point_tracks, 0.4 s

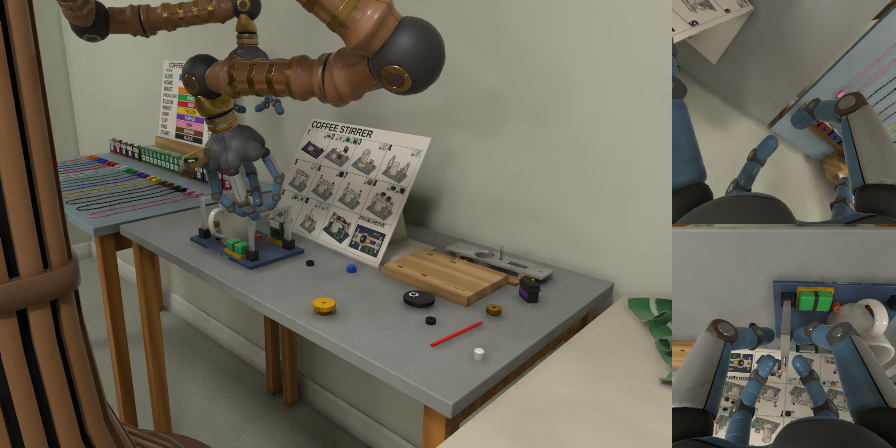R -169 -38 1150, 27 83 48, -2 -50 87, 40, tips 0 -31 178, 29 1 178, 1 29 178, -29 -1 177. L -243 -318 1556, -1 95 31, -76 20 -62, 30, tips 0 25 163, 146 0 158, 0 -25 163, -143 0 160. Base. Camera 452, 1 -95 -31
0: (234.5, 154.1, 1.092)
1: (253.2, 211.9, 1.124)
2: (256.4, 198.6, 1.176)
3: (0.000, -0.031, 0.178)
4: (0.029, 0.001, 0.178)
5: (0.001, 0.029, 0.178)
6: (-0.029, -0.001, 0.177)
10: (247.7, 67.3, 1.519)
11: (241.9, 111.7, 1.540)
12: (257.1, 110.5, 1.572)
13: (0.000, 0.025, 0.163)
14: (0.146, 0.000, 0.158)
15: (0.000, -0.025, 0.163)
16: (-0.143, 0.000, 0.160)
base: (0.000, 0.000, 0.000)

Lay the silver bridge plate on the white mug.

0: (233.9, 144.4, 1.086)
1: (252.7, 202.9, 1.118)
2: (256.0, 189.8, 1.170)
3: (0.000, -0.030, 0.178)
4: (0.031, 0.000, 0.179)
5: (0.000, 0.030, 0.178)
6: (-0.030, 0.000, 0.179)
10: (247.8, 67.4, 1.519)
11: (241.9, 111.8, 1.540)
12: (257.1, 110.6, 1.572)
14: (0.146, 0.000, 0.157)
16: (-0.147, 0.000, 0.156)
